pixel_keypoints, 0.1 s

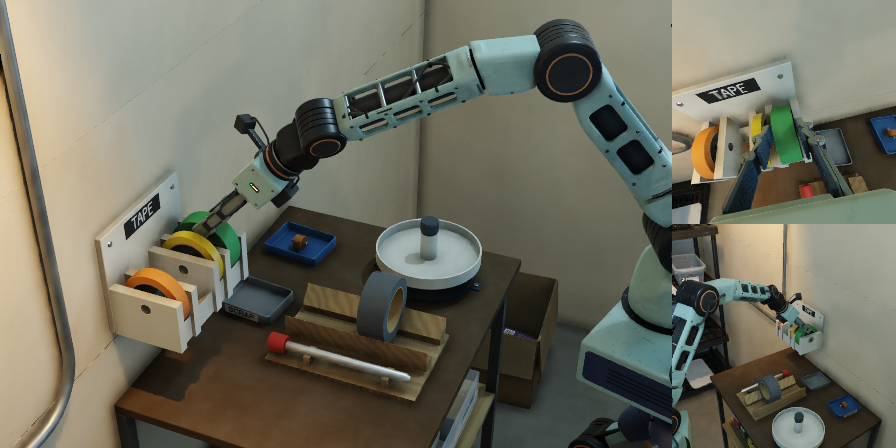R -197 -8 1668, -62 46 63, 39 -51 76, 41. Base. Camera 1176, -1 -83 -56

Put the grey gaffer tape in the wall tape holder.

R432420487379490487397461488 B500500500
